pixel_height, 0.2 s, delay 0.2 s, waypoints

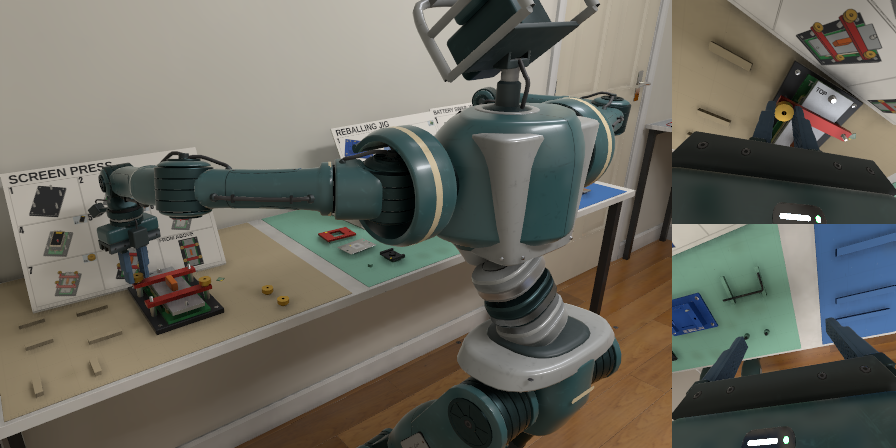R 399 425 1411, 0 100 -1, 82 1 57, 110. L -430 500 974, 0 100 0, 64 0 77, 24. Base. Camera 564, -1 37 93, 100 2 0

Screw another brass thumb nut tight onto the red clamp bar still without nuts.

R478173139501500500500 L136274063500497500509 B500500500
